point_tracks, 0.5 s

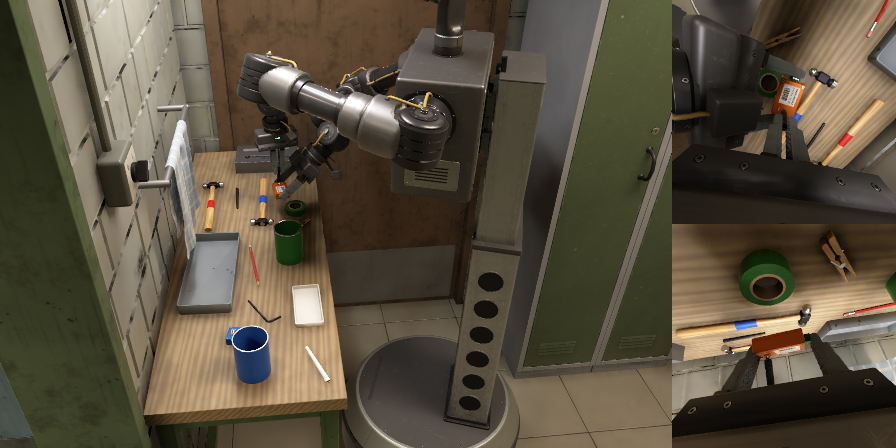R -153 -101 1727, -70 67 24, 25 54 -80, 69. L -162 -155 1715, 1 83 56, -94 20 -28, 7. Base. Camera 971, -1 -83 -56
0: (310.2, 157.7, 1.698)
1: (278.1, 179.6, 1.762)
2: (283.6, 195.2, 1.691)
10: (274.5, 128.8, 1.647)
11: (272.5, 168.6, 1.711)
12: (281.8, 166.9, 1.719)
base: (0.000, 0.000, 0.000)

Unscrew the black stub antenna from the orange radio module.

0: (310.2, 157.7, 1.698)
1: (278.3, 180.3, 1.758)
2: (283.2, 194.2, 1.694)
10: (274.6, 128.9, 1.647)
11: (275.2, 169.4, 1.708)
12: (279.4, 166.3, 1.722)
